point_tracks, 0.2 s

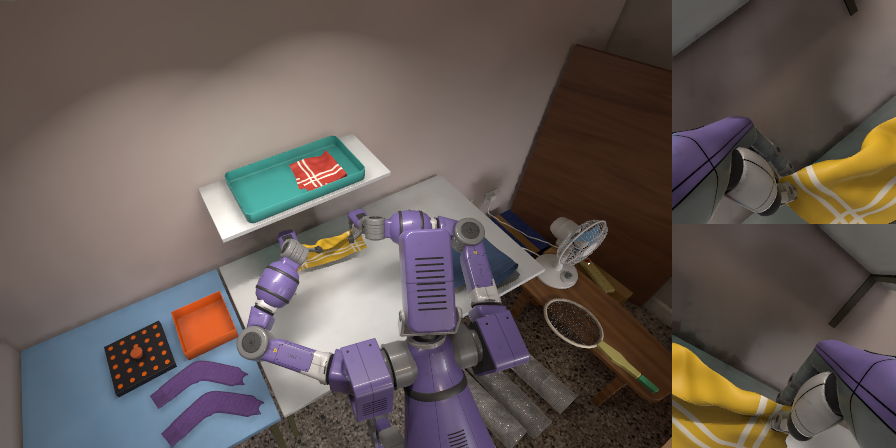R 66 23 1552, -6 47 88, -35 -84 43, 0, tips 15 39 125, 20 52 126, 4 52 126, -13 47 121. L -161 91 1500, -6 47 88, 34 84 -43, 0, tips 18 -43 123, 24 -56 126, 4 -52 125, -12 -48 122. Base. Camera 1329, -3 -67 -74
0: (355.9, 213.3, 1.446)
1: (353.6, 231.3, 1.547)
2: (351.7, 226.8, 1.556)
3: (0.015, 0.039, 0.125)
4: (0.020, 0.052, 0.126)
5: (0.004, 0.052, 0.126)
6: (-0.013, 0.047, 0.121)
10: (289.3, 233.0, 1.395)
11: (291.4, 250.4, 1.496)
12: (289.8, 245.7, 1.505)
13: (0.018, -0.043, 0.123)
14: (0.024, -0.056, 0.126)
15: (0.004, -0.052, 0.125)
16: (-0.012, -0.048, 0.122)
base: (0.000, 0.000, 0.000)

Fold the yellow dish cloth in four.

0: (356.5, 214.8, 1.445)
1: (354.2, 232.7, 1.546)
2: (352.2, 228.1, 1.555)
3: (0.019, 0.071, 0.109)
4: (0.019, 0.031, 0.117)
5: (0.005, 0.042, 0.121)
10: (289.7, 234.7, 1.393)
11: (291.8, 251.9, 1.494)
12: (290.2, 247.2, 1.503)
13: (0.019, -0.068, 0.110)
14: (0.019, -0.036, 0.117)
15: (0.004, -0.045, 0.121)
